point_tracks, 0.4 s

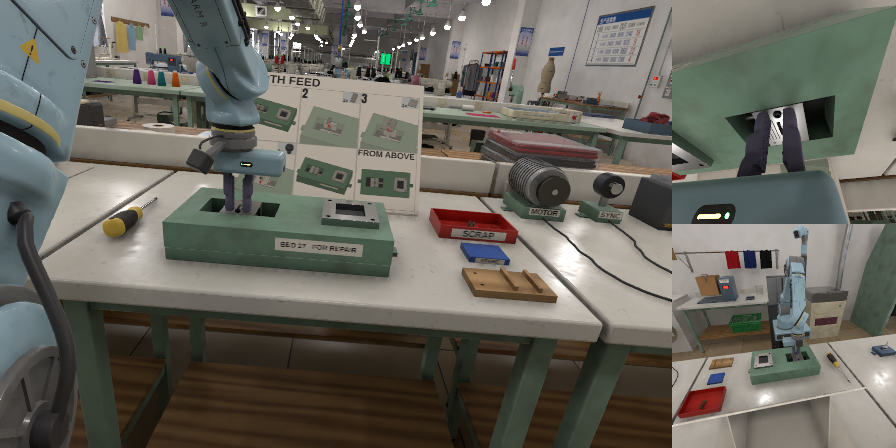R -163 -34 658, -9 93 36, -100 -10 1, 15. Base. Camera 298, 8 -93 -36
0: (232.5, 125.2, 0.614)
1: (243.7, 202.8, 0.658)
2: (221.6, 200.6, 0.658)
base: (0.000, 0.000, 0.000)

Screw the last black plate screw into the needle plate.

0: (232.9, 126.2, 0.608)
1: (242.2, 201.0, 0.666)
2: (224.4, 205.7, 0.639)
